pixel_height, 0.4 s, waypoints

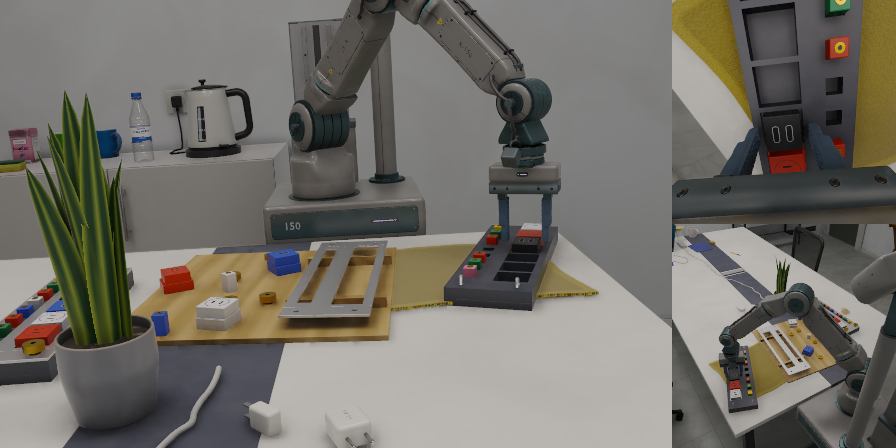R 302 300 1158, 0 100 0, -92 0 40, 55. Base. Camera 355, -2 22 98, 100 7 0

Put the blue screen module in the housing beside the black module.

R479219084500518500500 B500500500
